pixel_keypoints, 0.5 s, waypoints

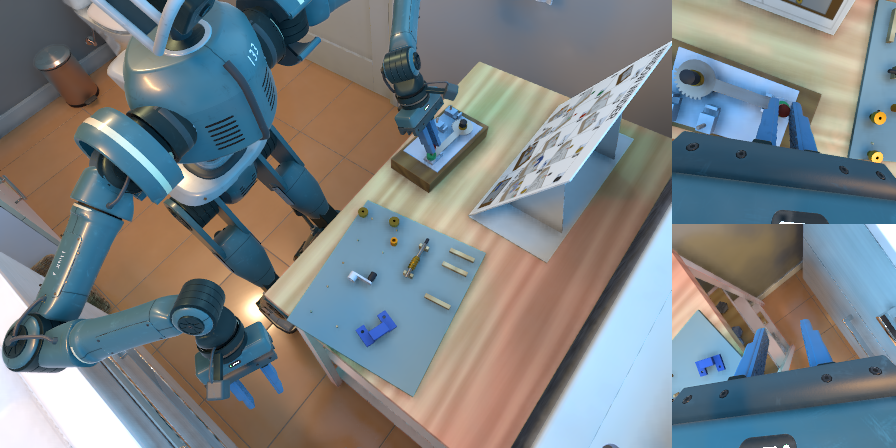R -119 274 714, 33 77 54, -89 45 -10, 41. L 223 -183 1010, 44 66 61, -60 72 -34, 14. Base. Camera 894, -12 -50 -86

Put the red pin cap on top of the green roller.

L577318503592386503597377499 B500500500
